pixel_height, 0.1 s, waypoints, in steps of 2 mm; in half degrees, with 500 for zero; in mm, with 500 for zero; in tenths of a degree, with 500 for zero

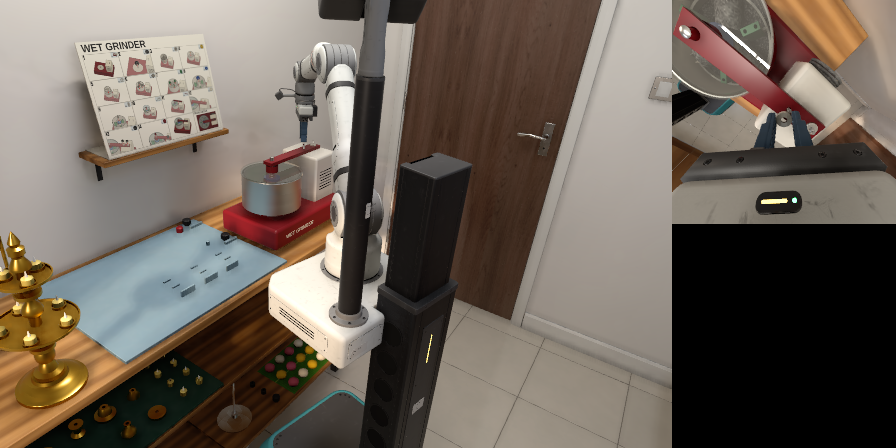R -84 523 1674, 0 100 0, -18 0 98, 22. Base. Camera 1611, 3 46 89, 100 -6 0

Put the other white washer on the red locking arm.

R303136544500500500478 B500500500
